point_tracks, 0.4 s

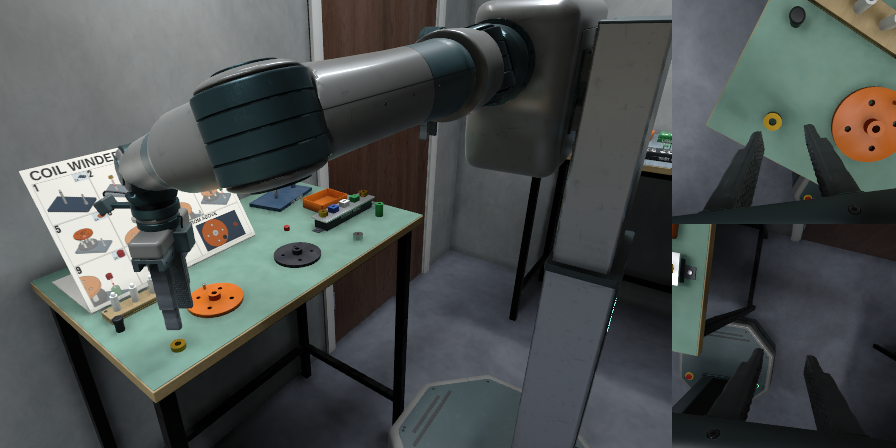R 278 -272 1341, 3 90 43, 59 -36 72, 48. L -266 149 758, 3 90 43, 2 -43 90, 48. Base. Camera 514, -3 -90 -43
0: (429.8, 91.4, 1.290)
1: (422.2, 134.9, 1.316)
2: (432.3, 130.1, 1.366)
10: (164.4, 248.6, 0.706)
11: (184.8, 298.9, 0.788)
12: (171.4, 323.2, 0.727)
base: (0.000, 0.000, 0.000)

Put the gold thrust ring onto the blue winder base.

0: (429.6, 91.4, 1.290)
1: (422.1, 134.9, 1.317)
2: (432.1, 130.1, 1.366)
10: (160.1, 269.5, 0.706)
11: (180.1, 317.9, 0.788)
12: (167.0, 343.7, 0.726)
